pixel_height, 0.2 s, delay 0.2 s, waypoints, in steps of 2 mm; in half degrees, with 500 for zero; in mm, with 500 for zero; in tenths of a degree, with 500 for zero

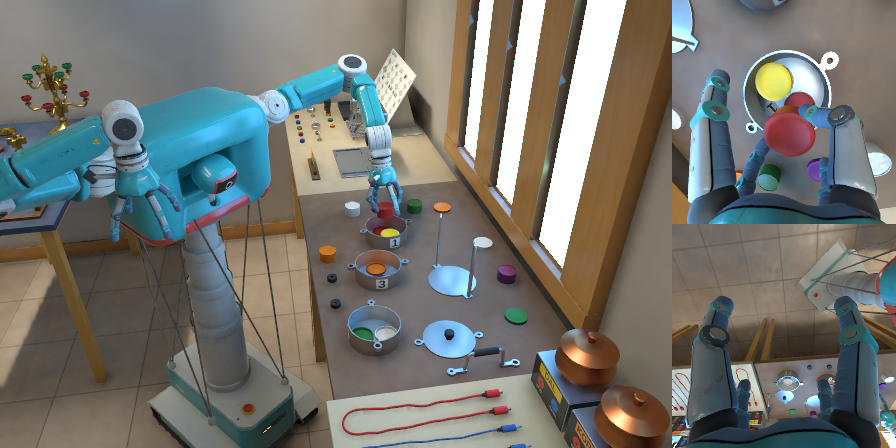R -401 599 963, 0 100 0, 67 0 74, 126, tips 0 -73 123, 72 0 123, 0 72 123, -72 0 123. L 127 878 1465, 10 97 -23, -92 1 -39, 48, tips 0 30 123, 76 0 122, 0 -31 123, -76 0 122. Base. Camera 1761, -1 54 84, 100 3 0

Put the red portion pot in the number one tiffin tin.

R147220581500500500500 L381208438500503500485t500485495i500500500m500521492r500500500
